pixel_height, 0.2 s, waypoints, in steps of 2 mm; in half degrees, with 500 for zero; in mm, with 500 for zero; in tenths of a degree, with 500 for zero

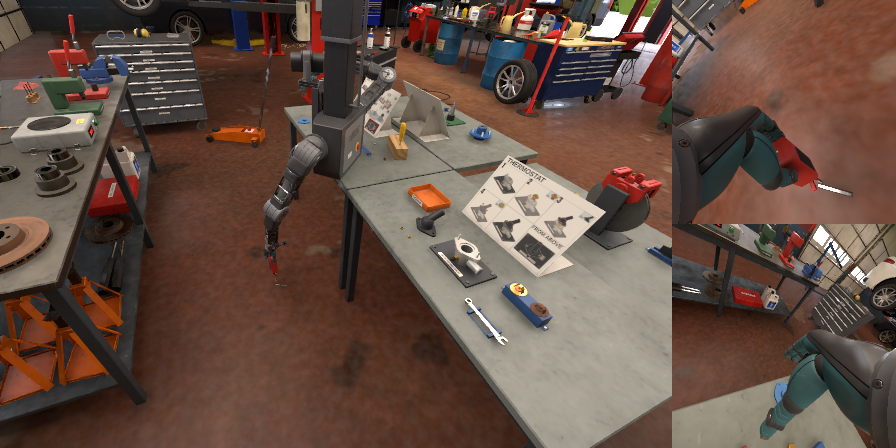R -132 595 2018, 0 100 0, -92 0 39, 96, tips 15 -12 123, 21 106 124, 4 106 125, -13 107 122. L -343 1475 1435, 10 98 -18, 52 -21 -83, 36, tips 15 -21 124, 20 -71 125, 4 -72 125, -12 -64 121. Base. Camera 1670, 3 63 78, 100 -4 0

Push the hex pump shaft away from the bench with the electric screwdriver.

R309090537 L271260098500500500485t504461485i500526491m500515494r501500500 B500500500
